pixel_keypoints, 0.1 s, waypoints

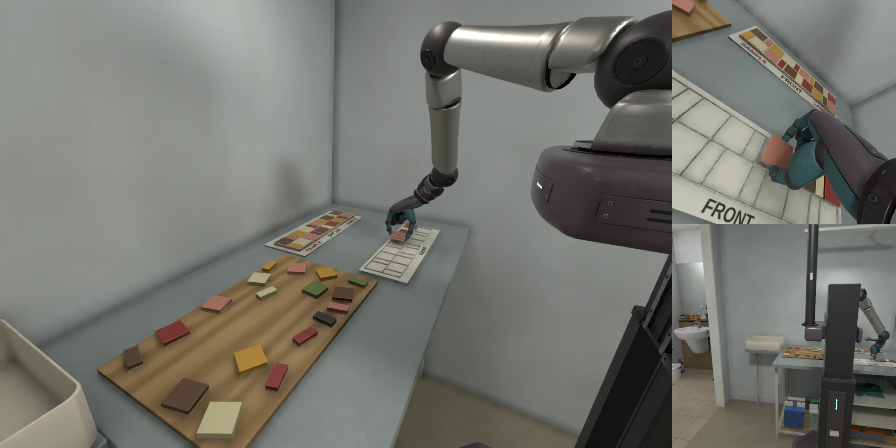R 208 30 993, -3 94 34, -88 -19 45, 27, tips 15 17 124, 15 73 125, 7 45 63, -10 42 56, -22 42 51. Base. Camera 1212, 2 -94 -35

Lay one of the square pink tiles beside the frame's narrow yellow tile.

R565462503566515506557512500t501512498i501488498m500500500r500499501l500500500 B500500500
